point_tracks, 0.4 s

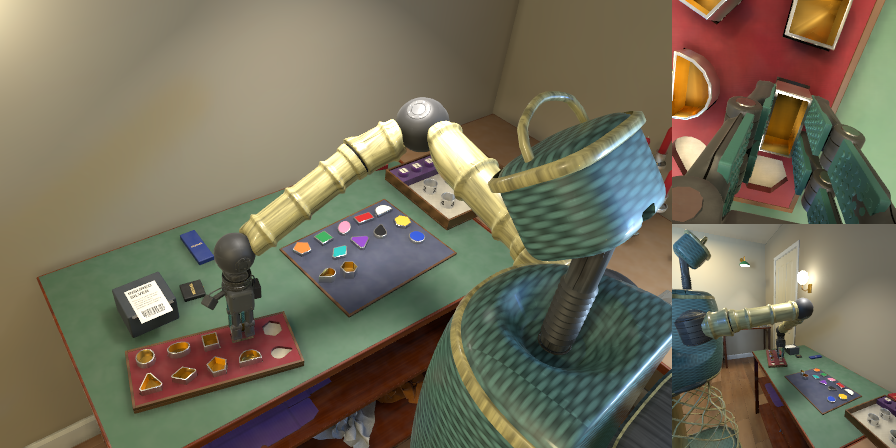R -221 238 1405, -4 76 64, -35 -61 71, 25. Camera 1156, 4 -76 -65
0: (237.1, 289.0, 1.328)
1: (242.7, 331.8, 1.389)
2: (238.1, 317.6, 1.421)

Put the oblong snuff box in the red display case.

0: (237.1, 292.1, 1.335)
1: (242.0, 333.3, 1.399)
2: (238.2, 321.6, 1.425)
